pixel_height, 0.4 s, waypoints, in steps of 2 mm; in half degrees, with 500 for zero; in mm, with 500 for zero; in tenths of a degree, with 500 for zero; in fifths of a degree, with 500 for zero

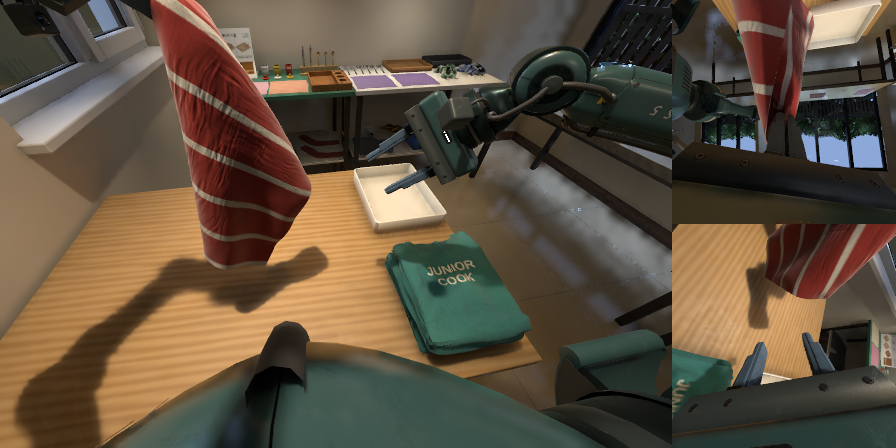R 79 223 334, -70 69 20, -52 -68 52, 50. L -152 33 322, 85 53 4, 10 -24 97, 2. Base. Head -10 46. Camera 1316, 0 72 69, 100 0 0

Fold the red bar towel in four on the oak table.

R384178540478507510500 L192044633503521507499 B500500500
